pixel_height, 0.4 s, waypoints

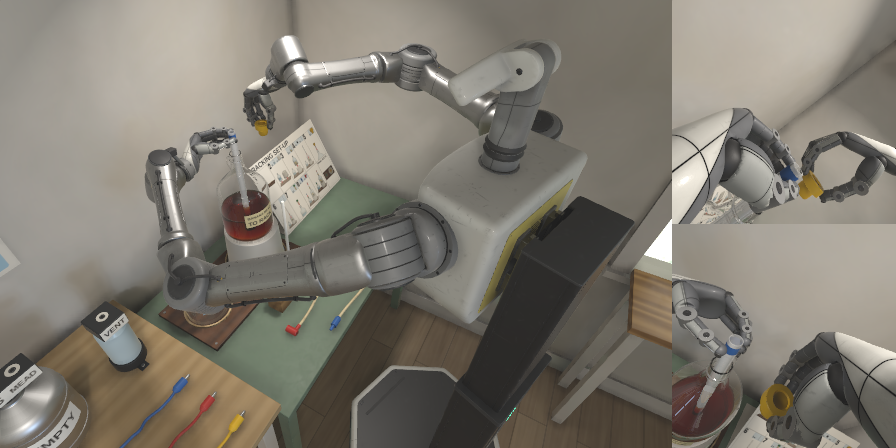R -214 578 1040, 0 100 0, -84 0 55, 34, tips 14 24 134, 25 74 135, 6 74 136, -11 68 132. L -295 591 978, 90 -1 44, 44 6 -90, 17, tips 16 -36 134, 25 -69 136, 7 -68 136, -12 -67 132. Base. Camera 1107, 0 69 73, 100 0 0

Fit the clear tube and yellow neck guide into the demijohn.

R261121529500500500485t501518496i498488497m500494498 L229137516500500500504t499503499i500497500m500497499r500497499 B500500500
